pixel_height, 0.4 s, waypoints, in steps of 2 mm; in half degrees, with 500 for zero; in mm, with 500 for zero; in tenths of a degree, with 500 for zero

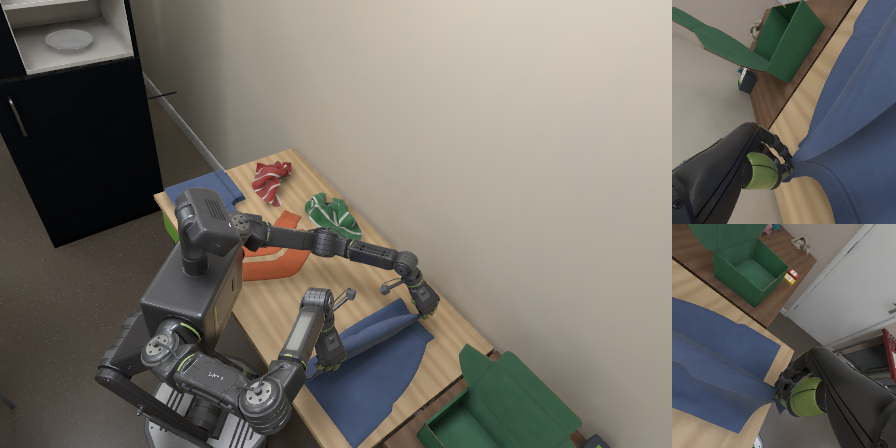R 139 1178 611, -12 98 17, 58 21 -78, 0, tips 15 43 124, 21 56 125, 5 55 126, -13 49 122, -28 51 109. L 474 1291 865, 25 93 26, -60 -7 80, 0, tips 17 -46 124, 22 -60 125, 2 -49 125, -13 -49 122, -28 -51 109. Base. Camera 2217, 10 72 69, 99 -14 0

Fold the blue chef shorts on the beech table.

R327358519500500500500t505535479i499480491m500488494r500500500l500500500 L421311462500500500500t504466479i498519492m503511494r500500500l500500500 B500500500
